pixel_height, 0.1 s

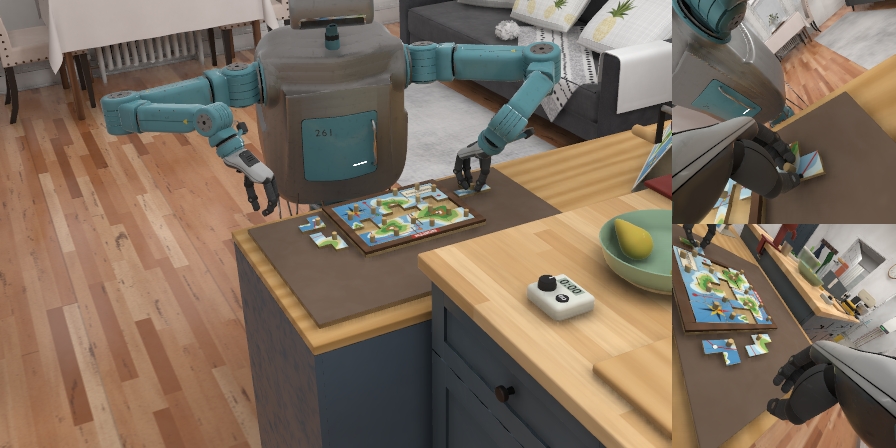R -218 866 1699, 0 100 0, 78 0 -62, 18, tips 15 30 124, 24 63 125, 6 63 125. L 282 934 1890, -1 100 1, 69 2 -73, 13, tips 15 -33 124, 24 -61 125, 6 -62 125. Base. Camera 968, -3 48 88, 100 6 0

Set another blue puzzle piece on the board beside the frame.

R261206102500500500501t500499500i500500500m500500500 L472184034500500500507t500504500i500496500m500498500
